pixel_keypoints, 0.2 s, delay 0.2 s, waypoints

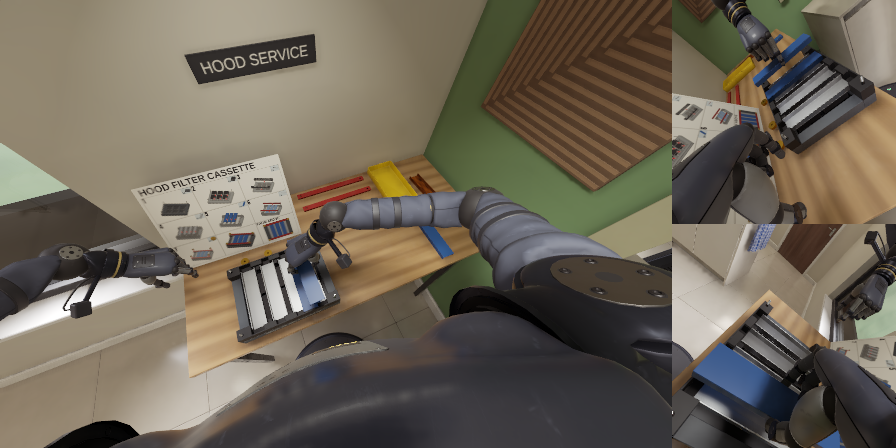R -94 130 661, 0 52 86, -92 32 -20, 25, tips 15 18 124, 15 72 125, 7 45 63, -10 42 56, -22 42 51. L -433 155 623, 0 53 85, -93 32 -20, 40, tips 15 -9 124, 15 -84 126, 6 -44 74, -10 -40 66, -21 -39 60. Base. Head -18 58. Camera 748, 0 -53 -85

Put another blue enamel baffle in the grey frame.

R433555485449576483438582488t501512498i501489498m500500500r500500500l501499501 L315557499335587501355577499t500500500i500500500m500500500r500500500l500500500 B500500500 E499500
